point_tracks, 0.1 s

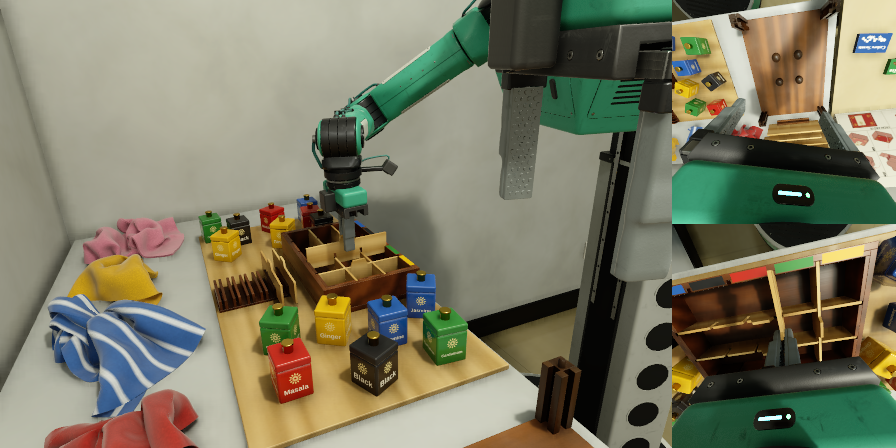R 24 38 858, 8 93 37, 36 32 -88, 3. L 130 -9 248, 6 93 36, 7 35 -93, 110. Base. Camera 1187, -6 -93 -35
0: (342.7, 183.9, 0.814)
1: (344.7, 240.4, 0.868)
2: (349.2, 244.6, 0.847)
10: (597.2, -33.5, 0.205)
11: (649.5, 255.9, 0.187)
12: (512.6, 178.3, 0.308)
base: (0.000, 0.000, 0.000)

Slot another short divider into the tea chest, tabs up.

0: (343.1, 192.7, 0.820)
1: (345.4, 248.6, 0.872)
2: (349.4, 252.4, 0.855)
10: (596.7, -33.1, 0.205)
11: (648.9, 256.1, 0.187)
12: (512.2, 178.6, 0.309)
